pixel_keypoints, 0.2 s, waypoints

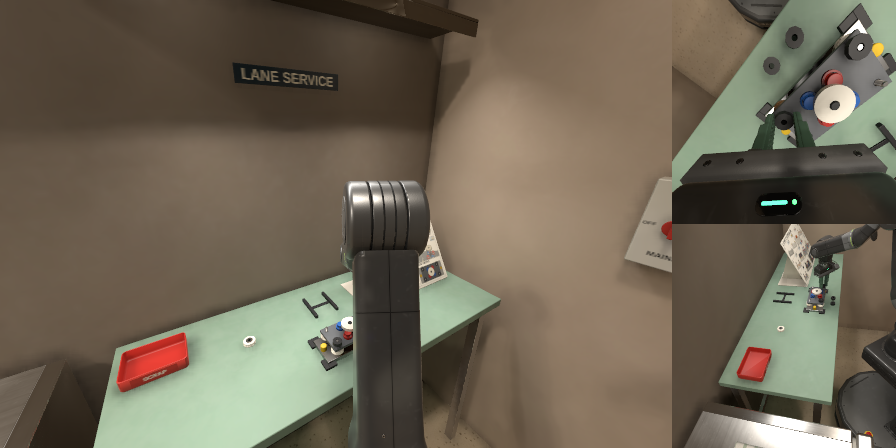R 110 287 770, 0 94 35, -98 -6 17, 26. Base. Camera 606, 0 -94 -35

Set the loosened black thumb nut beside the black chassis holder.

R538589497540642500532640496 B500500500
